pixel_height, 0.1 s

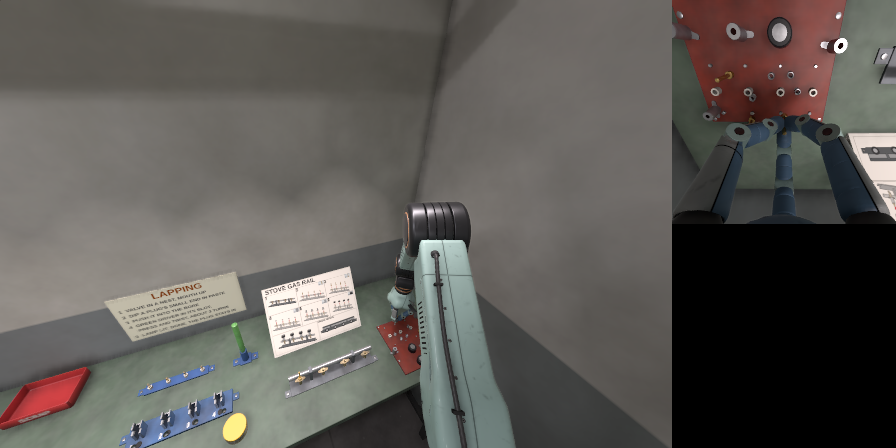R 234 731 571, 0 100 1, -99 0 15, 0, tips 0 -8 146, 7 4 146, -7 4 147. Base. Camera 800, 0 49 87, 100 0 0

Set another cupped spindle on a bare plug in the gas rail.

R391315102500500500499t500507497i492496495m508496495 B500500500
